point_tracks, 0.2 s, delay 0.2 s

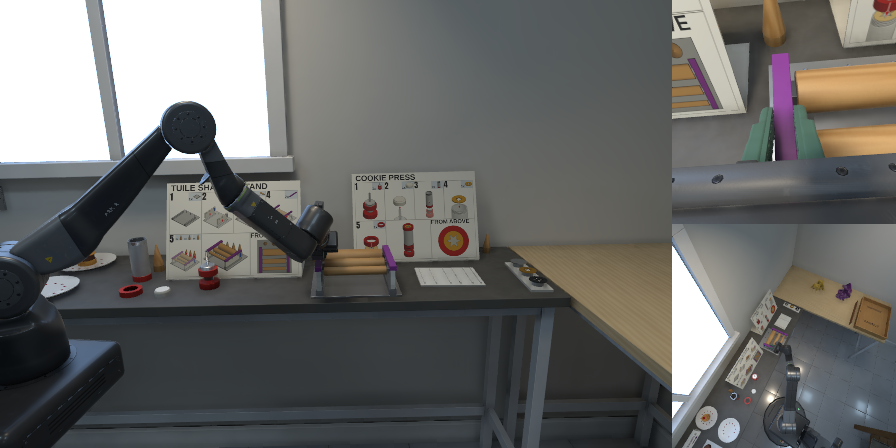R -49 88 1242, 2 40 92, 100 -3 -1, 18. Base. Camera 496, -2 -97 -26
0: (315.8, 238.2, 1.131)
1: (311.8, 253.3, 1.242)
2: (324.8, 252.9, 1.241)
base: (0.000, 0.000, 0.000)

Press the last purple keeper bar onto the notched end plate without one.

0: (315.7, 240.7, 1.133)
1: (314.8, 255.3, 1.244)
2: (321.7, 255.0, 1.244)
